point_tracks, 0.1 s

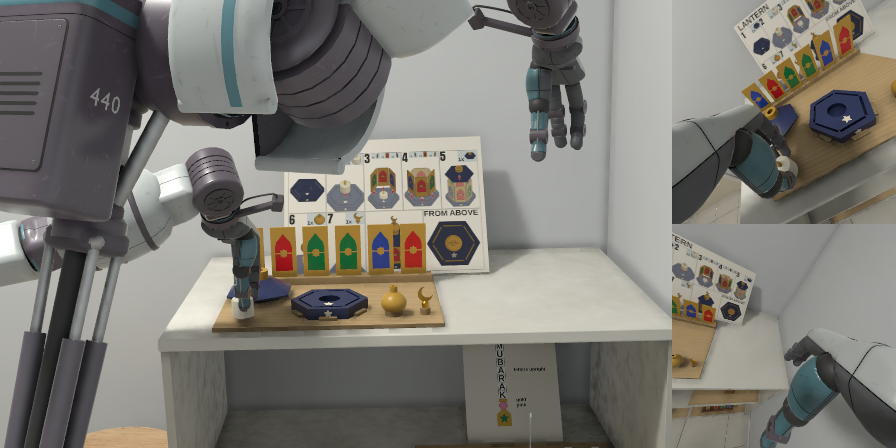R 322 -120 1353, 4 98 21, 49 -20 85, 119, tips 21 -14 152, 30 130 154, 6 130 154. L -156 123 1588, 4 97 22, -3 22 -97, 27, tips 22 -32 153, 30 -78 155, 6 -82 155. Base. Camera 513, -4 -98 -21
0: (553.4, 59.8, 1.327)
1: (538.0, 148.5, 1.294)
2: (565.2, 136.2, 1.412)
3: (0.021, -0.014, 0.152)
4: (0.030, 0.130, 0.154)
5: (0.006, 0.130, 0.154)
10: (240.5, 226.8, 1.561)
11: (243.2, 298.2, 1.565)
12: (246.7, 290.1, 1.611)
13: (0.022, -0.032, 0.153)
14: (0.030, -0.078, 0.155)
15: (0.006, -0.082, 0.155)
base: (0.000, 0.000, 0.000)

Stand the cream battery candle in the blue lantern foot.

0: (553.5, 59.9, 1.327)
1: (538.1, 148.5, 1.294)
2: (565.3, 136.2, 1.412)
5: (0.006, 0.130, 0.155)
10: (249.5, 211.0, 1.561)
11: (252.8, 281.2, 1.572)
12: (255.0, 276.0, 1.603)
13: (0.023, -0.045, 0.150)
14: (0.030, -0.070, 0.152)
15: (0.006, -0.076, 0.153)
